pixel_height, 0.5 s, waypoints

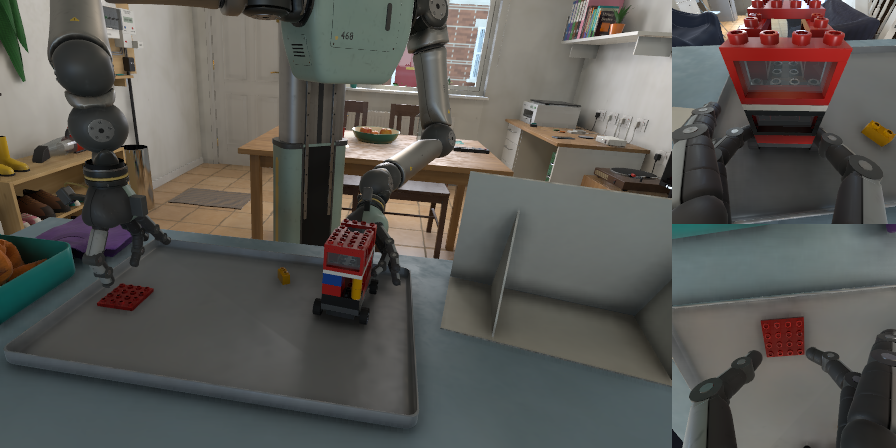R -342 343 594, 0 100 0, 16 0 99, 50, tips 0 -35 145, 23 101 131, 0 33 147, -23 100 131. L 60 362 673, -21 44 -88, -96 7 26, 58, tips 0 39 145, 23 -77 145, 0 -36 147, -23 -78 145. Base. Camera 410, 2 38 92, 100 -6 0

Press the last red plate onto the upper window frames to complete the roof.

R125284031500500500501t500500500i500502498m500500500r500503497 L355266048500500500485t500482496i500499499m500529492r500500500 B500500500
